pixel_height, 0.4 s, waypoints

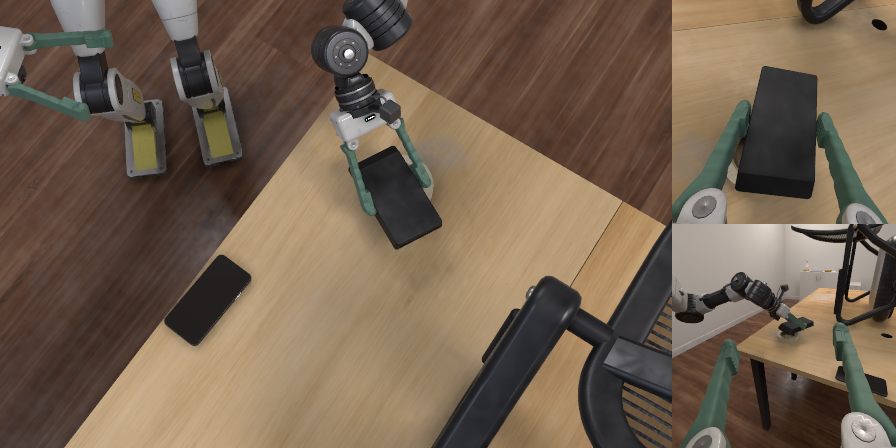R -386 1155 677, 99 7 -13, -12 -15 -98, 124. L 70 1332 557, 35 67 -66, -88 0 -48, 86. Camera 1424, -2 94 35, 100 2 0

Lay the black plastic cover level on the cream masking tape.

R092073268500500500500 L401173074500515500489
